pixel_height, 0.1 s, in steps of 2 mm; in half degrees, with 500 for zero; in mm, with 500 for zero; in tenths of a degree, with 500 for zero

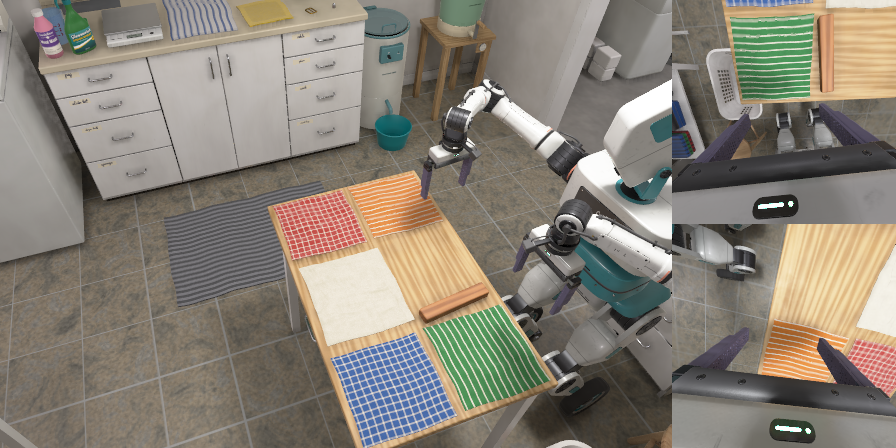R 340 1110 1140, 0 100 0, -91 0 -43, 128. L 503 1048 723, 0 100 0, -43 0 90, 128. Base. Camera 2077, 0 75 66, 100 -1 0

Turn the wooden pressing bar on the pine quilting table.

R442187484 L535287515 B504500498
